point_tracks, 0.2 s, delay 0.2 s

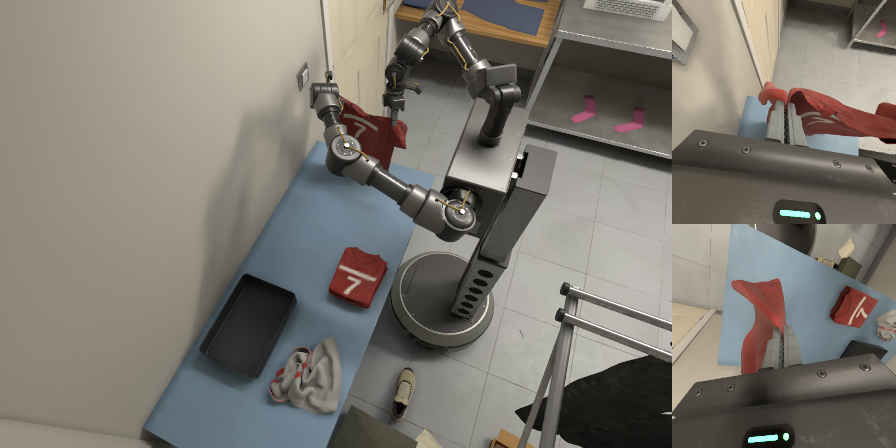R 222 -391 1594, 5 72 69, 13 68 -72, 3. L -1 -468 1608, 26 -18 95, 91 38 -17, 3. Base. Camera 1573, -6 -52 -85
0: (394.3, 92.1, 1.511)
1: (392.0, 119.8, 1.602)
2: (393.4, 122.9, 1.585)
10: (326.3, 99.2, 1.494)
11: (337.6, 103.3, 1.606)
12: (332.2, 101.3, 1.610)
base: (0.000, 0.000, 0.000)

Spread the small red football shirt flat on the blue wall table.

0: (393.1, 85.8, 1.497)
1: (394.6, 114.1, 1.586)
2: (395.7, 116.7, 1.571)
10: (328.3, 98.1, 1.507)
11: (339.1, 101.2, 1.618)
12: (334.4, 99.7, 1.621)
